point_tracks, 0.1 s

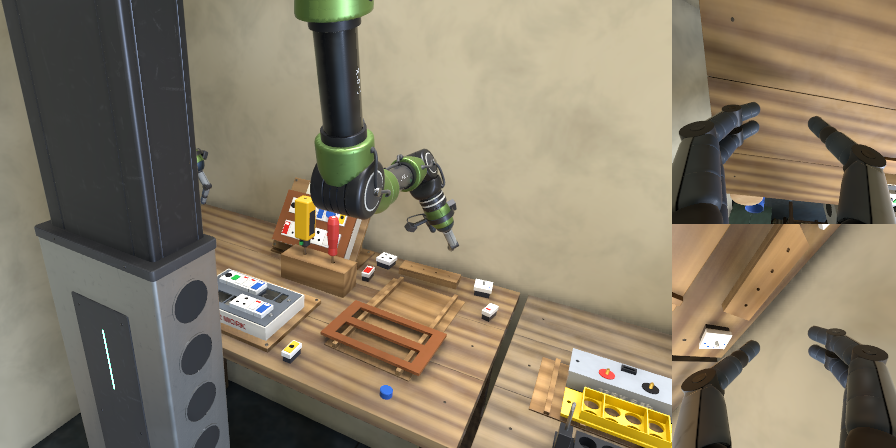R 278 31 1258, 29 48 83, -40 -72 56, 53, tips 0 -36 145, 12 34 147, -12 35 147. L -434 -82 1482, -3 91 41, 91 20 -36, 53, tips 0 36 146, 12 -34 146, -12 -35 147. Base. Camera 676, 3 -91 -41
0: (437.0, 211.9, 1.159)
1: (449.9, 245.6, 1.238)
2: (435.0, 224.8, 1.279)
3: (0.000, -0.036, 0.145)
4: (0.012, 0.034, 0.147)
5: (-0.012, 0.035, 0.147)
10: (188.8, 158.1, 1.432)
11: (202.2, 198.3, 1.469)
12: (182.9, 194.0, 1.495)
13: (0.000, 0.036, 0.146)
14: (0.012, -0.034, 0.146)
15: (-0.012, -0.035, 0.147)
base: (0.000, 0.000, 0.000)

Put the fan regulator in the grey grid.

0: (471.4, 235.3, 1.145)
1: (482.9, 264.0, 1.231)
2: (458.6, 248.6, 1.265)
4: (0.012, 0.034, 0.146)
10: (188.9, 158.1, 1.432)
11: (202.2, 198.3, 1.469)
12: (182.9, 194.0, 1.495)
15: (-0.012, -0.036, 0.147)
